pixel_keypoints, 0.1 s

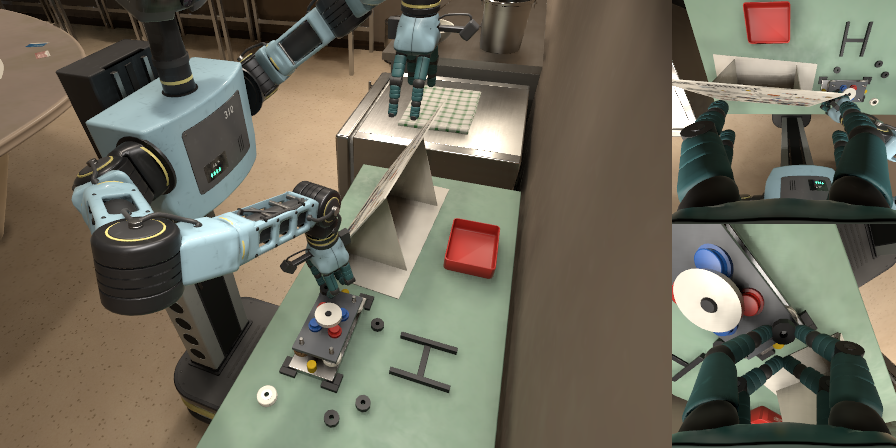R -6 120 863, 13 70 70, -54 -55 64, 20, tips 19 -18 131, 19 18 131, -19 5 127, -19 -7 127. L 136 -229 740, 4 74 67, -37 63 -68, 112, tips 19 66 131, 19 -66 131, -19 -66 131, -19 66 131. Base. Camera 729, -5 -74 -67

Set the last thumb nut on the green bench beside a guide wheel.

R485527502497584517486579495t500514495i500480492m500492496r500508496 L582197500566330500584283500 B500500500
